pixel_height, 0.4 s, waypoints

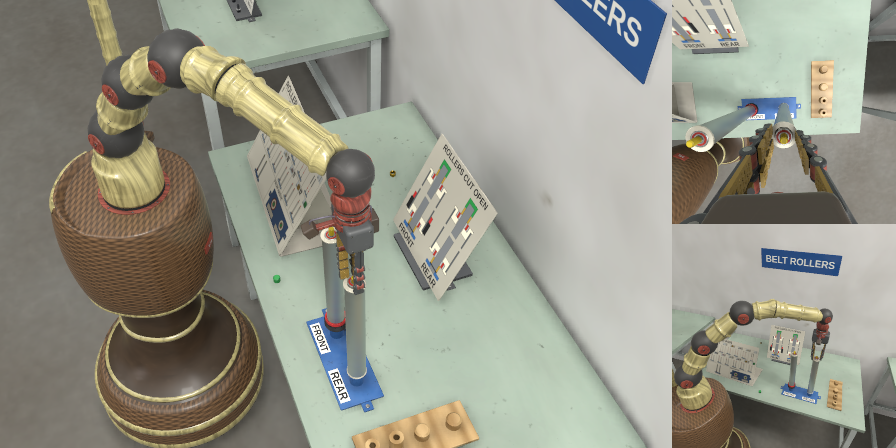R -2 1155 936, 1 100 0, 33 0 -94, 35. Base. Camera 1539, -2 73 68, 100 3 0

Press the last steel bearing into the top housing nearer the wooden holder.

R353274389500500500499 B500500500
